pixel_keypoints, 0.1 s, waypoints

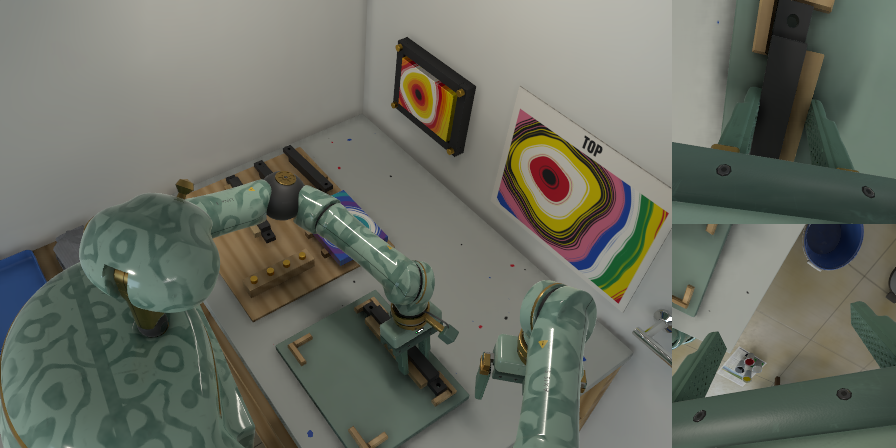R 273 255 941, -1 68 73, 98 14 -12, 110. L 150 264 1227, 12 78 61, -83 41 -37, 39. Base. Camera 1118, 0 -68 -74

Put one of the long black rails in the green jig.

R702690500639744500728767500 L573639502566713503586693500 B500500500
